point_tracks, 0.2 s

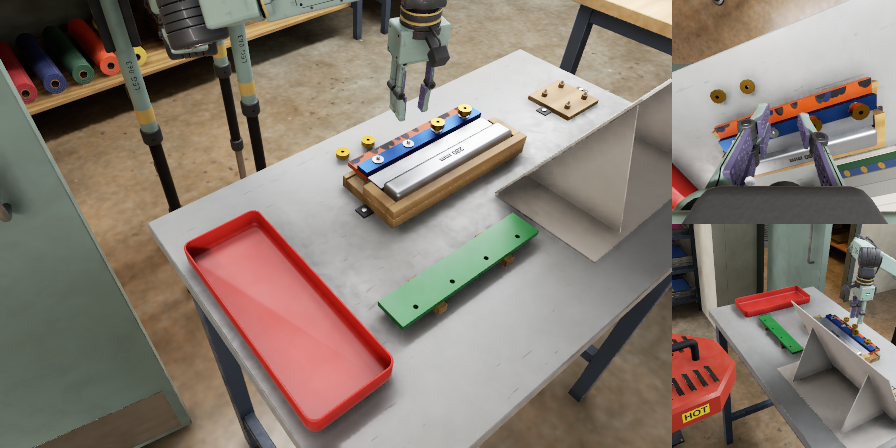R 131 -212 891, 1 68 73, 95 -23 20, 36. Base. Camera 603, -1 -69 -73
0: (417.2, 36.9, 0.804)
1: (395.0, 105.0, 0.886)
2: (424.4, 99.1, 0.897)
base: (0.000, 0.000, 0.000)

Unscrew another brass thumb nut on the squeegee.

0: (442.0, 38.1, 0.802)
1: (416.2, 102.1, 0.892)
2: (448.5, 104.9, 0.885)
